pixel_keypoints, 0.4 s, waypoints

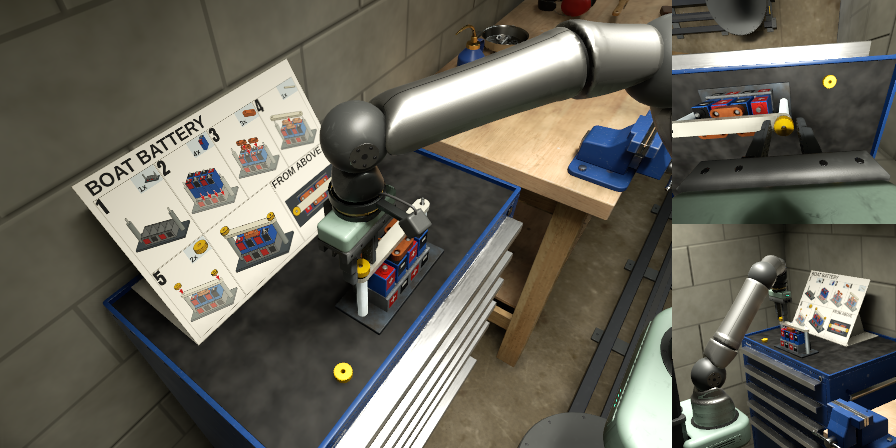R 34 59 652, 6 69 72, -61 60 -52, 35. Camera 1603, -7 -69 -72

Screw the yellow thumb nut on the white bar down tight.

R520471500526552486518567514
